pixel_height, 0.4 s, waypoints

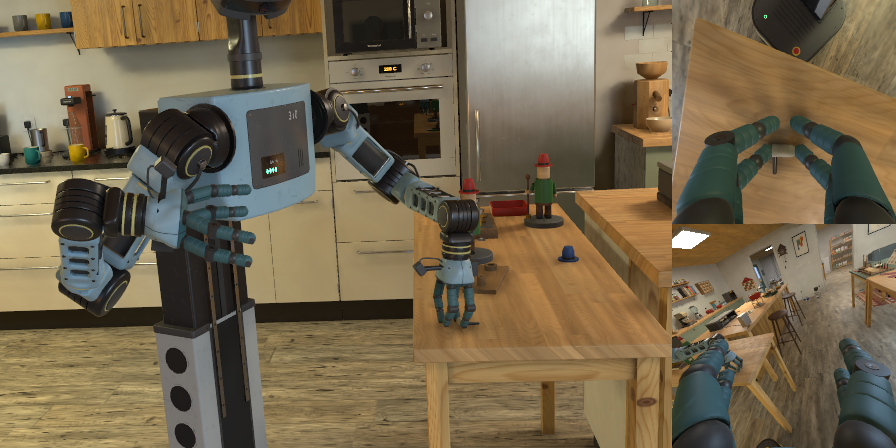R -148 241 1086, 96 19 18, 11 33 -94, 112, tips 19 -66 131, 19 66 131, -19 66 131, -19 -66 131. L 206 581 1570, -9 100 -2, -25 0 97, 10, tips 19 14 130, 19 -12 129, -19 -19 131, -19 19 131. Base. Camera 599, -1 22 97, 100 7 0

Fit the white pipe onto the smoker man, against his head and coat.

R241223358500500500500 L451315023500500500492t500497499i500504498m500513495r500486495 B500500500
